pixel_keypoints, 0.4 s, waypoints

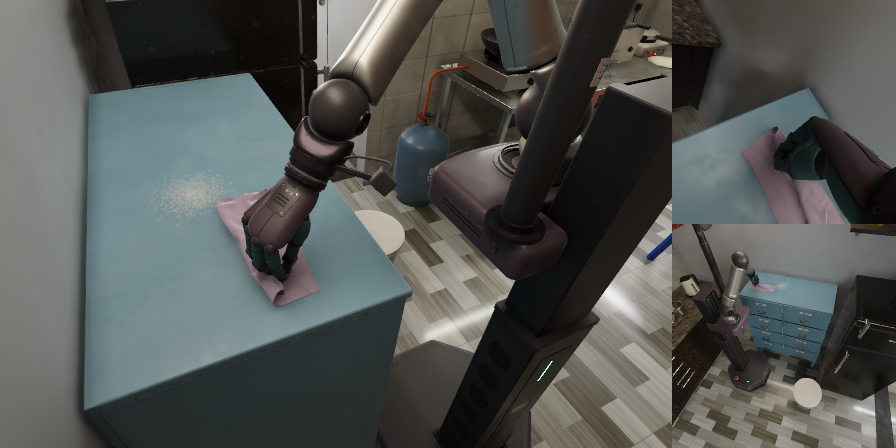R -77 65 586, -8 70 71, -67 49 -56, 0, tips 15 41 126, 21 54 126, 4 50 126, -12 49 122, -28 50 110. Camera 1575, 2 -75 -66

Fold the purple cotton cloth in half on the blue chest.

R446469490t501514496i499491498m501494498r500498500l500500500
